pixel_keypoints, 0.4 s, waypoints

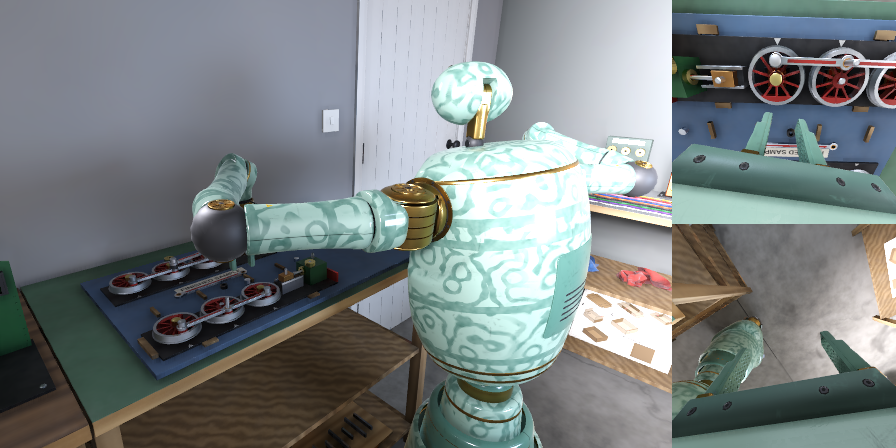R 618 -71 1346, -1 93 36, 88 -16 45, 98. L -218 89 964, -1 94 34, -84 17 -51, 33. Base. Camera 508, 1 -94 -33

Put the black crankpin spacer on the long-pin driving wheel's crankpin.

R695412500 L382496546376569545398562542 B500500500
